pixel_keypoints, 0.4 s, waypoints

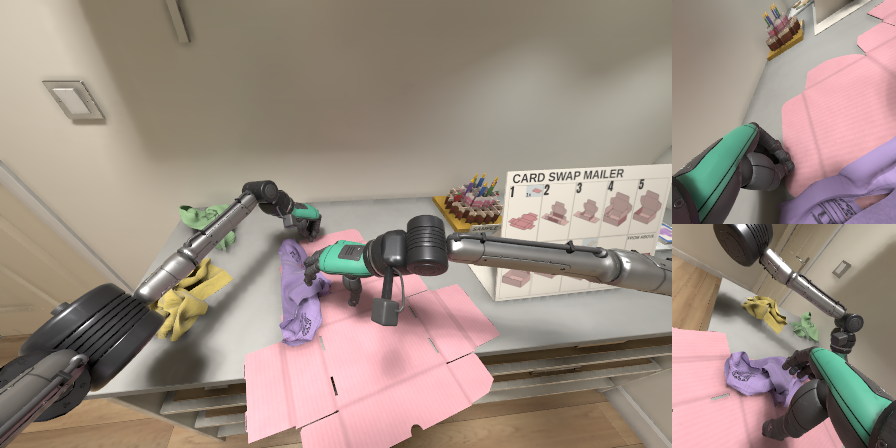R -10 130 446, -15 70 70, -89 -40 21, 78, tips 15 0 125, 21 93 125, 4 93 126, -12 94 122, -27 95 107. L -78 41 673, -1 75 67, -81 39 -44, 0, tips 13 -50 121, 21 -47 123, 4 -49 124, -13 -51 122, -28 -53 109. Base. Head -6 33. Camera 489, 1 -75 -66

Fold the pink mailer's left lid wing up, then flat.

R525503674540574632498548642t500500499i500501500m500500499r500500500l500500500 L470478520469527516475523516t508468479i498517490m501509495r500500500l500499500 B500500500 E501500
